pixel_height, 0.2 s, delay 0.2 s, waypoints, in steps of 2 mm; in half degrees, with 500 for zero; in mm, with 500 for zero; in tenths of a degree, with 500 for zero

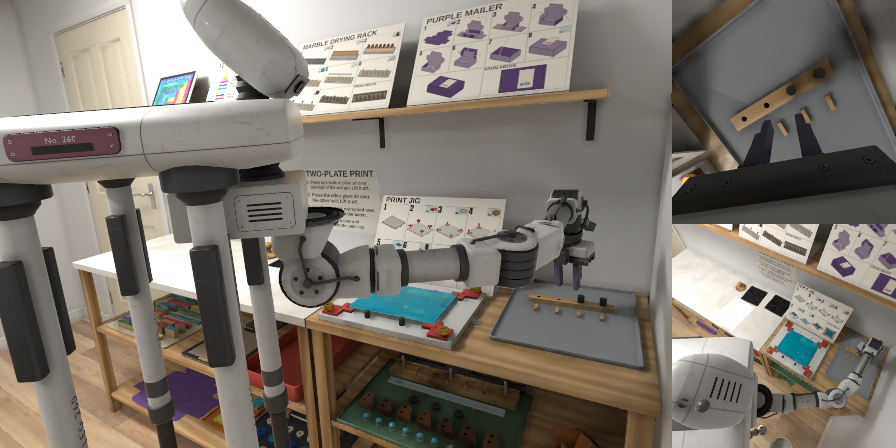R 573 445 1023, 14 98 12, 63 1 -77, 31. Base. Camera 1326, -2 23 97, 100 7 0

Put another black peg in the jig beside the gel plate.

R579284435500500499500 B500501500
